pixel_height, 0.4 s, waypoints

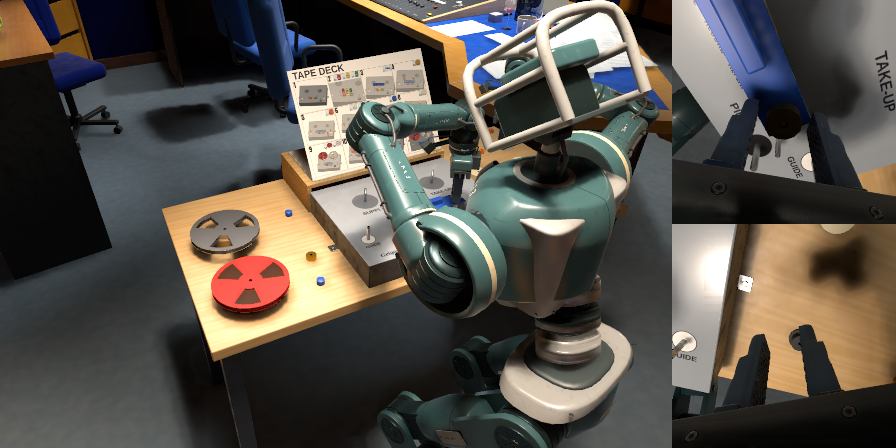R 446 661 1277, 0 100 0, 57 0 82, 26. L 288 707 1100, 0 100 0, 18 0 98, 41. Base. Camera 838, -1 59 81, 100 2 0

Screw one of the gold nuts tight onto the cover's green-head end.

L455192132500500500460 B500500500
